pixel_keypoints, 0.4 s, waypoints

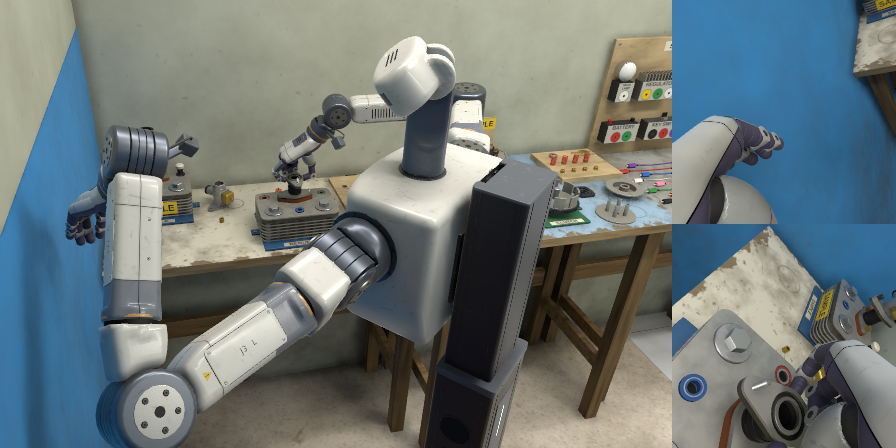R -109 -111 1625, -7 76 65, -97 11 -23, 24, tips 16 20 107, 17 74 107, 7 45 63, -10 43 56, -22 42 51. L -339 35 964, -3 85 52, 79 34 -51, 96, tips 15 12 123, 21 -106 124, 4 -106 125, -13 -107 122, -28 -104 102. Base. Camera 879, 3 -86 -52

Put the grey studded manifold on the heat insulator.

R459380501463437500453439502t501507498i501494499m500500500r500499500l500500500 L271430500 B500500500
